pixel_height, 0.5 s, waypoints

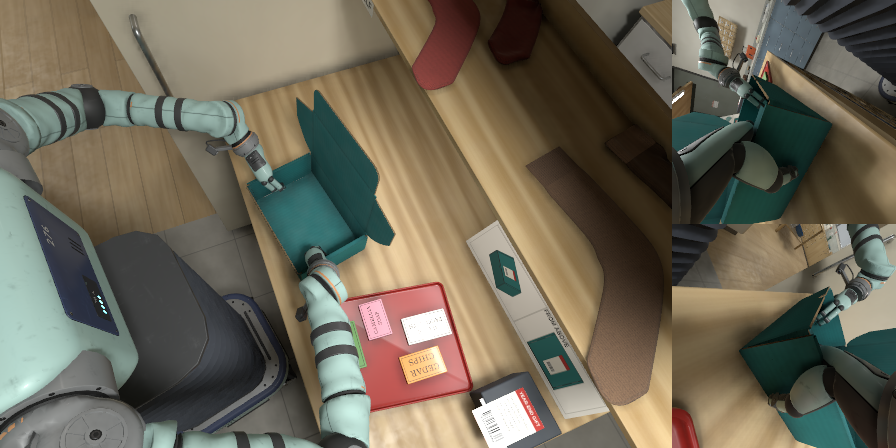R -5 894 280, 35 93 13, -48 6 87, 8, tips 12 29 104, 18 49 104, 4 51 104. L -133 882 495, 35 93 13, -49 6 87, 7, tips 13 -33 103, 17 -52 103, 3 -54 103. Base. Camera 912, 2 92 40, 100 -2 0

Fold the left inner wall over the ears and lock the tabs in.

R326267007502498499492t502507498i500501500m500501500 L276186010511495506494t500499500i500497501m500497501 B500500500
